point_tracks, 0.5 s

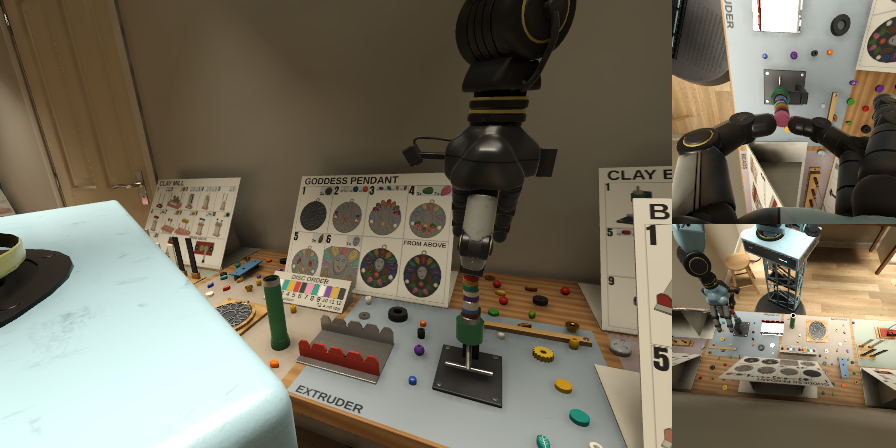R 184 50 421, 1 94 34, 45 -31 84, 12, tips 0 -21 158, 30 111 168, 0 15 160, -30 111 167. Camera 1141, -8 -96 -26
0: (486.3, 171.1, 0.380)
1: (471.4, 265.6, 0.408)
2: (473.3, 255.6, 0.435)
3: (0.000, -0.021, 0.158)
4: (0.030, 0.111, 0.168)
5: (0.000, 0.015, 0.160)
6: (-0.030, 0.111, 0.167)

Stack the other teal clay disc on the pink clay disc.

0: (492.3, 152.0, 0.366)
1: (473.6, 253.7, 0.386)
2: (477.8, 240.4, 0.427)
3: (0.000, -0.029, 0.158)
4: (0.030, 0.121, 0.160)
5: (0.000, 0.026, 0.160)
6: (-0.030, 0.121, 0.159)
